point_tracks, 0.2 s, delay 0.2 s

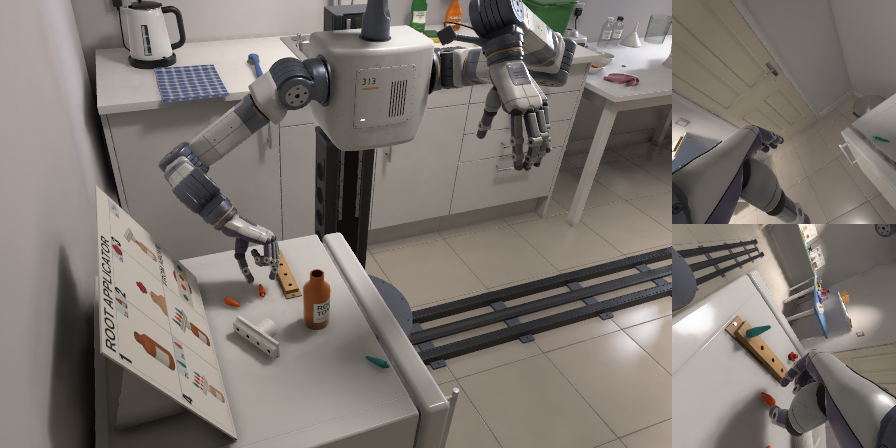R -158 108 1143, 11 98 16, 98 -14 17, 17, tips 15 24 124, 15 70 126, 6 44 74, -10 41 66, -21 39 60. L 280 -131 921, -3 82 57, -35 -55 76, 96, tips 15 12 123, 21 -106 124, 4 -106 125, -13 -107 122, -28 -104 102. Base. Camera 1638, 3 -82 -57
0: (252.7, 218.4, 1.123)
1: (251.3, 275.6, 1.140)
2: (269.0, 272.9, 1.146)
3: (0.015, 0.024, 0.124)
4: (0.015, 0.070, 0.126)
5: (0.006, 0.044, 0.074)
6: (-0.010, 0.041, 0.066)
7: (-0.021, 0.039, 0.060)
10: (515.7, 77.3, 0.852)
11: (481.1, 131.7, 0.965)
12: (520.7, 161.7, 0.877)
13: (0.015, 0.012, 0.123)
14: (0.021, -0.106, 0.124)
15: (0.004, -0.106, 0.125)
16: (-0.013, -0.107, 0.122)
17: (-0.028, -0.104, 0.102)
base: (0.000, 0.000, 0.000)

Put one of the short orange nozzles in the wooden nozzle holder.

0: (254.2, 228.4, 1.135)
1: (251.9, 285.7, 1.143)
2: (269.6, 283.0, 1.152)
3: (0.015, 0.025, 0.124)
4: (0.015, 0.070, 0.125)
5: (0.006, 0.043, 0.074)
6: (-0.010, 0.041, 0.065)
7: (-0.022, 0.039, 0.059)
10: (515.6, 77.3, 0.852)
11: (481.0, 131.7, 0.965)
12: (520.7, 161.7, 0.877)
